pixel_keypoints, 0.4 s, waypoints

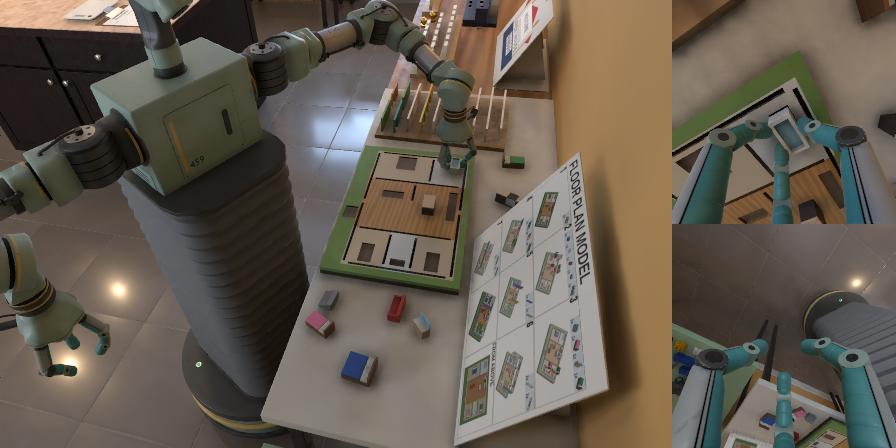R -439 222 845, 8 71 70, 24 -70 67, 43, tips 0 -29 147, 26 15 147, -26 15 147. L 332 -174 1394, 13 71 69, 96 9 -28, 27, tips 0 25 147, 15 -12 144, -16 -12 144. Base. Camera 928, -8 -71 -70

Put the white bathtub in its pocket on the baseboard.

R212631500234718498257665502t500500500i500500500m500500500 L616357504622410504608409502t500501500i501500500m500499500 B500500500
